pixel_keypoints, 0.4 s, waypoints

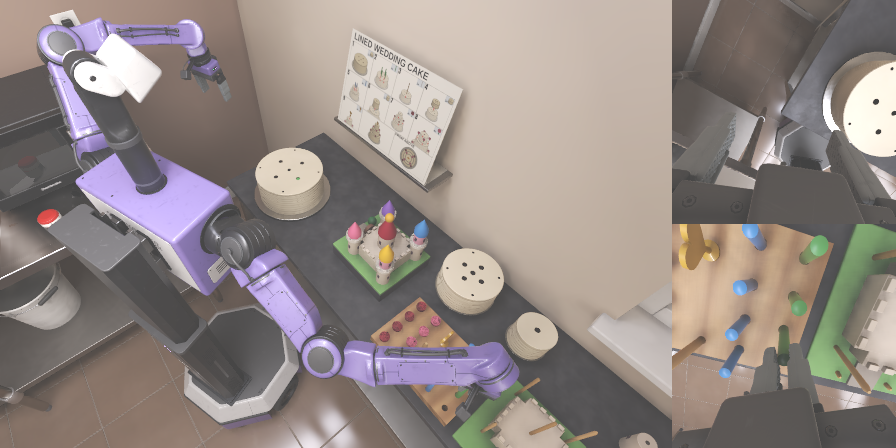R 317 394 890, 6 56 83, 90 33 -29, 12. L -415 -457 1273, 9 51 85, 85 41 -34, 94. Base. Camera 1073, -2 -61 -79

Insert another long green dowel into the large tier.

R643683420624702428634708432 L366256500 B500500500
